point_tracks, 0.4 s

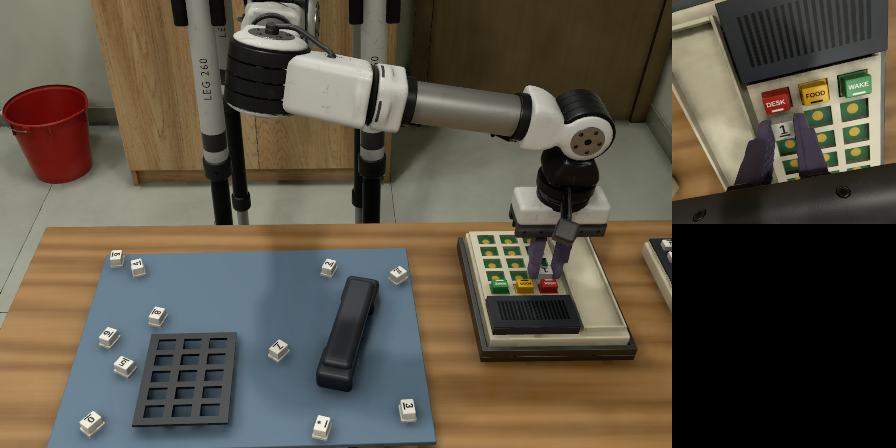R 280 59 976, 1 77 64, -100 1 -1, 19. Base. Camera 725, 0 -77 -64
0: (561.3, 195.7, 0.900)
1: (558.7, 266.6, 0.977)
2: (529.5, 267.0, 0.976)
base: (0.000, 0.000, 0.000)

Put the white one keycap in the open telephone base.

0: (561.2, 196.5, 0.900)
1: (564.2, 267.1, 0.977)
2: (523.7, 267.6, 0.977)
